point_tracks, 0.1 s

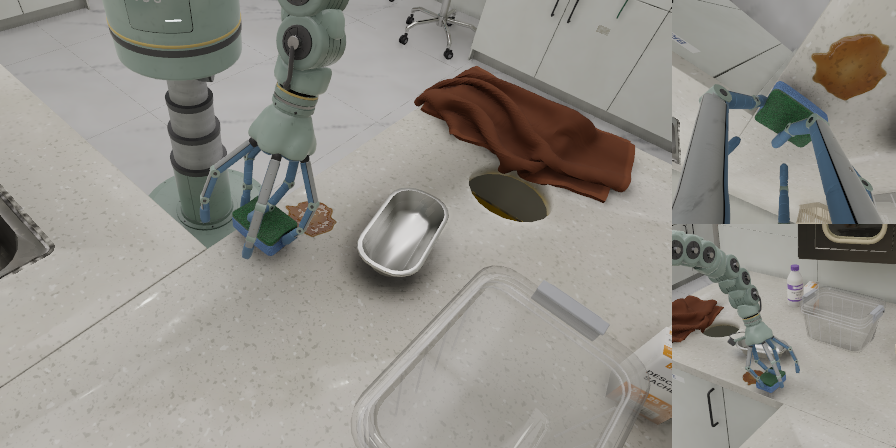R -123 -2 737, -33 80 50, 52 60 -61, 107, tips 0 -49 192, -18 6 170, 30 41 192, -47 64 192, -75 -24 192. Camera 1429, 9 -66 -75
0: (276.8, 155.4, 0.676)
1: (241.0, 198.9, 0.776)
2: (274.7, 246.9, 0.698)
3: (0.000, -0.049, 0.192)
4: (-0.018, 0.006, 0.170)
5: (0.030, 0.041, 0.192)
6: (-0.047, 0.064, 0.192)
7: (-0.075, -0.024, 0.192)

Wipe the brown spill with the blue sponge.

0: (279.6, 157.0, 0.685)
1: (245.6, 202.4, 0.780)
2: (275.2, 244.3, 0.711)
3: (0.000, -0.046, 0.192)
5: (0.027, 0.037, 0.192)
6: (-0.046, 0.064, 0.192)
7: (-0.076, -0.025, 0.192)
